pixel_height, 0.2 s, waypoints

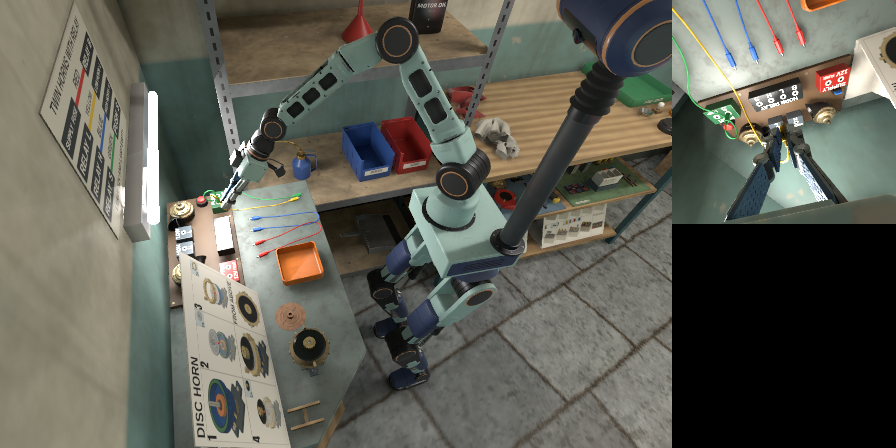R -282 836 788, -53 83 -18, 27 -3 -96, 11. Base. Camera 1017, 3 76 65, 100 -4 0

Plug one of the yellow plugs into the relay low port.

R224211143496499516489 B500500500
